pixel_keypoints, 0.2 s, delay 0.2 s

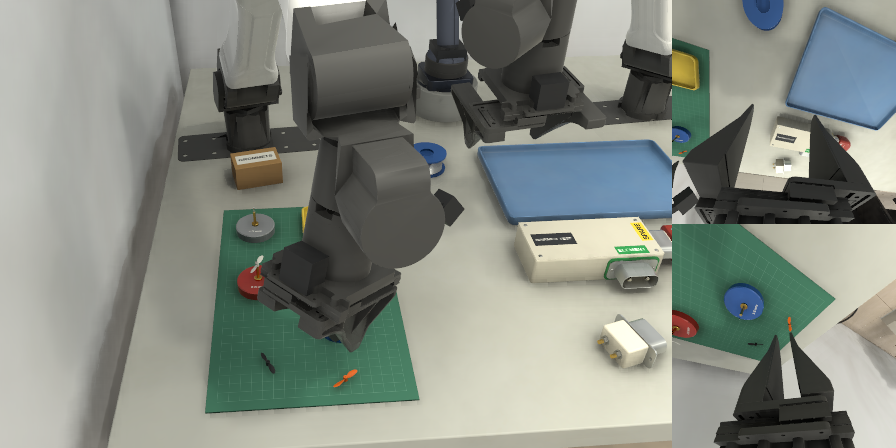R 11 99 605, -18 88 44, 76 41 -51, 16. L 187 -103 763, 3 76 65, 98 -15 13, 75. Camera 493, 0 -79 -61

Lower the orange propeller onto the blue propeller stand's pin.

R542524513501683509530713508
